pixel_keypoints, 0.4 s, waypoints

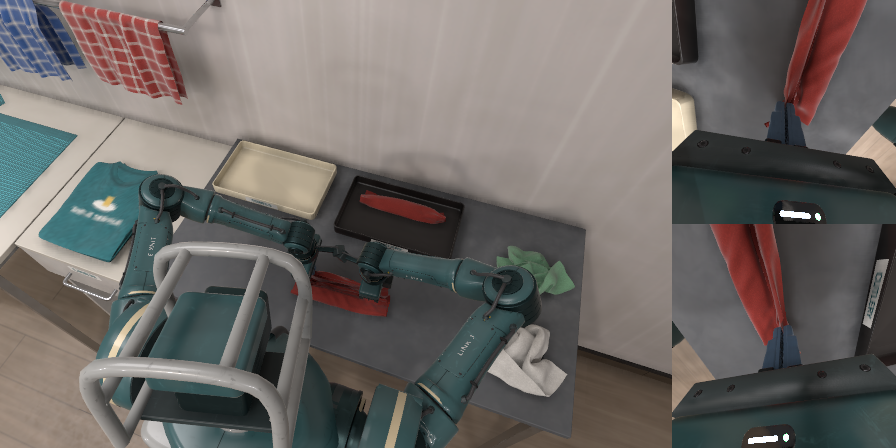R 99 166 1146, 8 44 90, 28 -87 40, 2. L -66 120 1182, 8 43 90, -27 88 -40, 2. Base. Camera 1122, -3 -56 -83

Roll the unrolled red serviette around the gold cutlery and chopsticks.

R535581493534607495536600492 L465551493471578495473571493
